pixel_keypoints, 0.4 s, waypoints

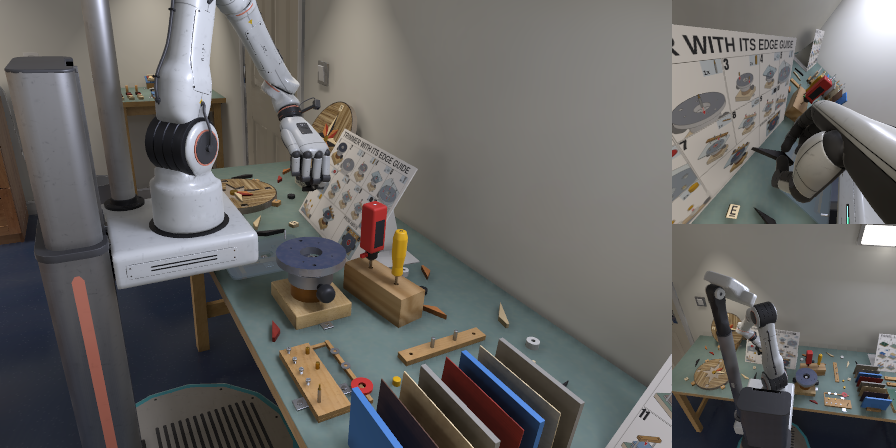R -70 -98 1332, -6 91 40, 60 35 -72, 0, tips 25 49 155, 26 80 157, 9 62 100, -14 58 89, -30 56 81. Base. Camera 1434, 4 -91 -41

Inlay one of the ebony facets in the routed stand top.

R448385586445441584449445580t500502500i500499499m500500500r500500500l501500500 B500500500
